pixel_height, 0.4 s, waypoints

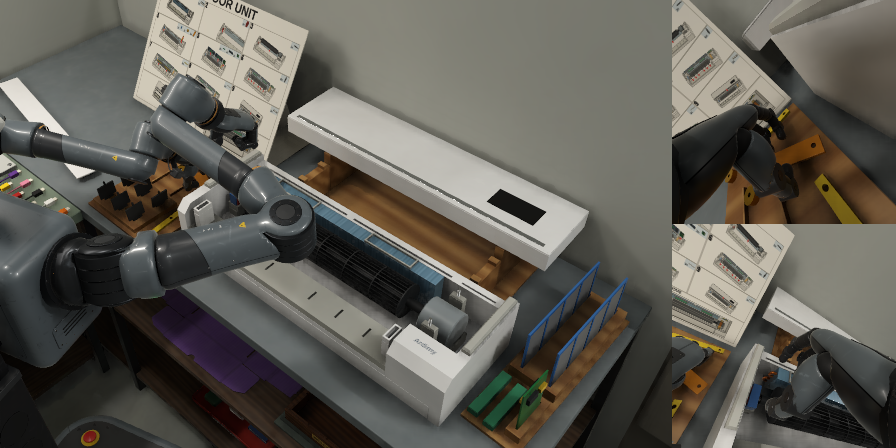R -214 955 1217, -3 100 3, 80 0 60, 38, tips 16 9 123, 27 83 125, 6 44 74, -13 40 66. L -318 1141 1335, -1 99 11, -75 7 -66, 22, tips 17 -20 108, 26 -73 109, 6 -44 75, -13 -40 67. Base. Camera 1165, 0 69 72, 100 0 0

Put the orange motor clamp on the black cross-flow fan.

R235150209500500500501t500499500i500501500m500500499r500500500 L205184011t500500500i500501499m500499500r500500500 B500500500
